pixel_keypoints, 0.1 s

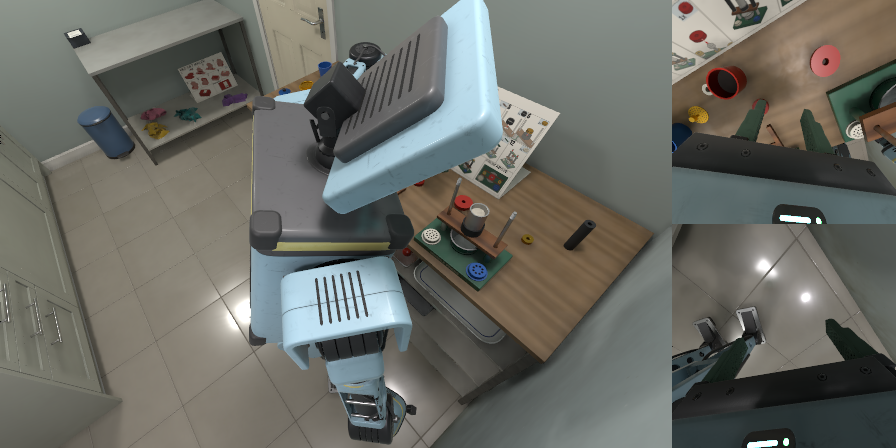R 172 674 1136, 8 59 80, 13 79 -60, 110. L 344 -198 1014, 14 59 79, -1 80 -60, 50. Base. Camera 1716, -8 -60 -80

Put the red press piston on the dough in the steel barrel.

R548772500543748500551810500 L598364539595419538590397536 B500500500
